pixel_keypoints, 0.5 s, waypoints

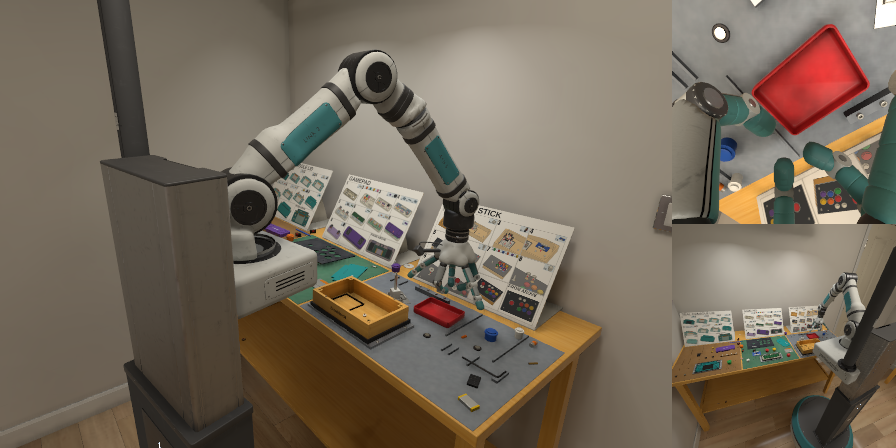R 315 182 1105, -2 95 31, 78 -18 60, 33, tips 0 -25 133, 113 -36 129, 15 20 133, -14 20 132, -113 -36 129. Base. Camera 1465, 1 -95 -31

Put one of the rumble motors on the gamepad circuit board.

R693577418682645422691636420t500500500i500500500m500500500r500499500l500500500 B500500500
